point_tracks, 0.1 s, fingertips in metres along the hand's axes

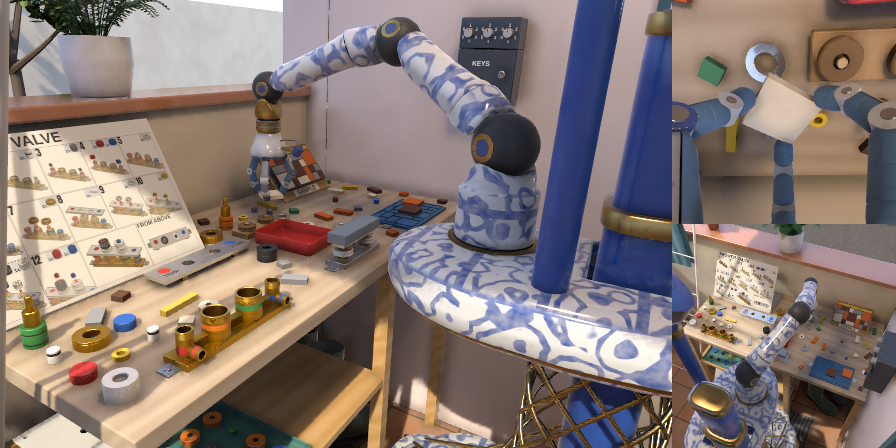R -166 -81 1273, -3 94 34, -90 12 -42, 53, tips 0 -34 146, 31 17 146, -30 16 146. Base. Camera 1193, 3 -95 -32
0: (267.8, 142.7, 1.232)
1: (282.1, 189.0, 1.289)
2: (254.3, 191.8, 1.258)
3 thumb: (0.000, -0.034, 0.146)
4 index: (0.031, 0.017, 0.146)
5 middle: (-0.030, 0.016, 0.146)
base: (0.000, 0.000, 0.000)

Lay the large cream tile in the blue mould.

0: (291.5, 143.2, 1.230)
1: (303.7, 191.3, 1.270)
2: (280.3, 190.9, 1.270)
3 thumb: (0.000, -0.030, 0.145)
4 index: (0.022, 0.013, 0.144)
5 middle: (-0.021, 0.012, 0.144)
